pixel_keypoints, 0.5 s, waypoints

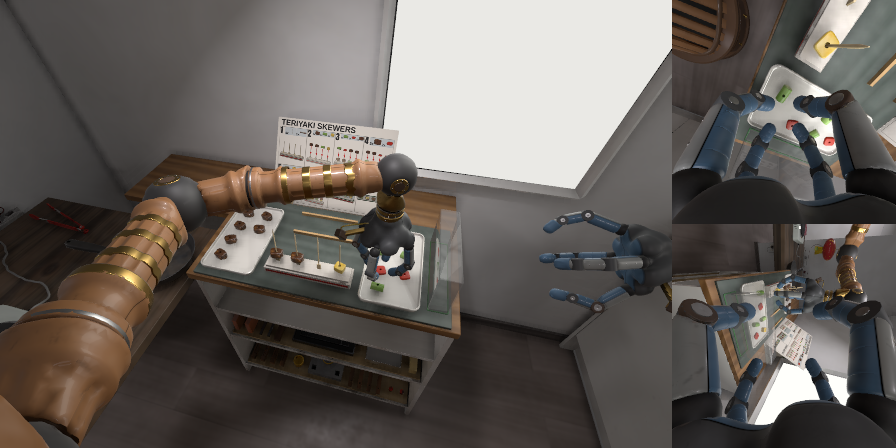R 450 75 628, -92 7 40, -5 -100 6, 112, tips 0 -66 179, 66 0 179, 0 66 178, -66 0 178. L 115 106 793, 0 71 70, -86 -36 36, 44, tips 0 32 179, 32 0 179, 0 -32 179, -32 0 179. Base. Head 7 45. Camera 758, 0 -71 -71

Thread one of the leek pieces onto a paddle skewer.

R793551500721604500715504500t500500500i500500500m500500500r500500500 L545550588528582580552599578t500500500i500500500m500500500r500500500 B500500500
